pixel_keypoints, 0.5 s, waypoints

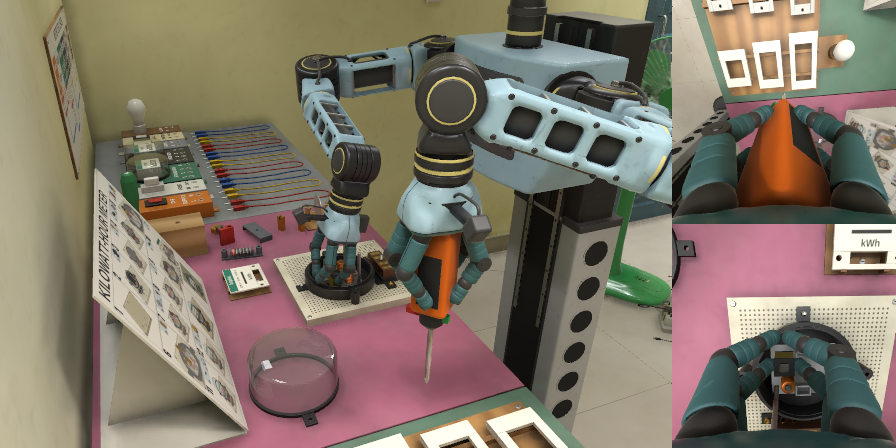R -17 93 1060, -23 90 37, -35 -43 83, 1, tips 19 -11 129, 19 6 127, -19 17 131, -19 -17 131. L 111 71 644, 1 89 45, -97 12 -23, 19, tips 19 18 130, 19 -18 130, -19 -17 130, -19 17 130. Base. Camera 612, -1 -89 -45

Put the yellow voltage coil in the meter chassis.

R505486500494582490486563510t500490502i500516504m500504500r500496500 L604445500586593502606588497t499473486i503543468m503542470r503457468 B500500500
